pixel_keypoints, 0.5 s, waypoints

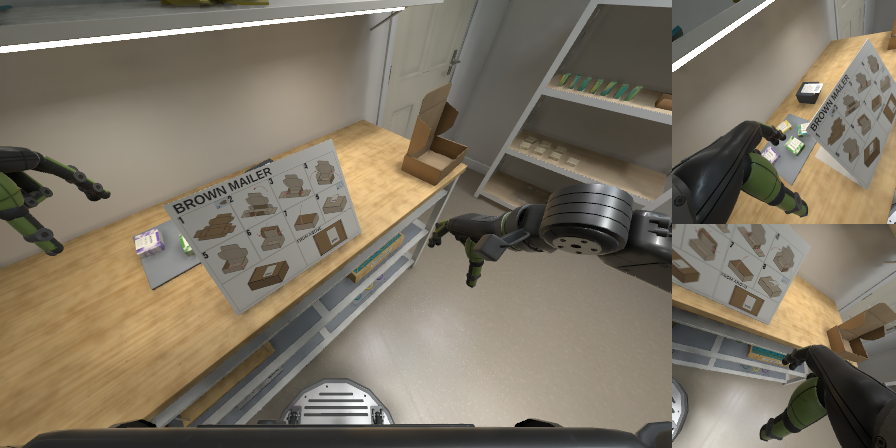R 237 73 457, 3 72 69, -34 -64 69, 91, tips 15 -6 124, 24 100 126, 6 99 125, -10 40 66, -21 40 59. L -375 -11 321, 17 64 75, 17 73 -67, 92, tips 15 6 125, 24 -100 126, 6 -100 125, -10 -40 66, -21 -39 59. Base. Head 0 48. Camera 1424, 0 -67 -74

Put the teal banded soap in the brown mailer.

R638486501634583505598525496t500500500i500500500m500500500r500500500l500500500 L130372499215533499261451499t500500500m500500500r500501500l500500500 B480557471
